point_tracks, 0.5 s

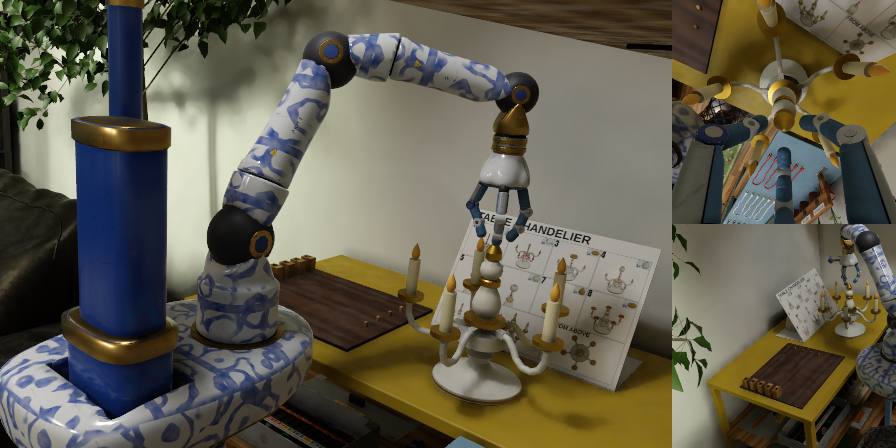R 293 18 1159, -7 97 25, 73 22 -65, 42, tips 0 -29 147, 25 14 147, -25 15 146. Base. Camera 582, 7 -97 -25
0: (504.9, 167.9, 1.129)
1: (480.8, 229.0, 1.179)
2: (511.2, 236.9, 1.139)
3: (0.000, -0.029, 0.147)
4: (0.025, 0.014, 0.147)
5: (-0.025, 0.015, 0.146)
base: (0.000, 0.000, 0.000)

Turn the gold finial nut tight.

0: (502.3, 185.6, 1.138)
1: (479.9, 246.0, 1.185)
2: (507.0, 253.5, 1.150)
3: (0.000, -0.025, 0.147)
4: (0.021, 0.012, 0.147)
5: (-0.022, 0.013, 0.146)
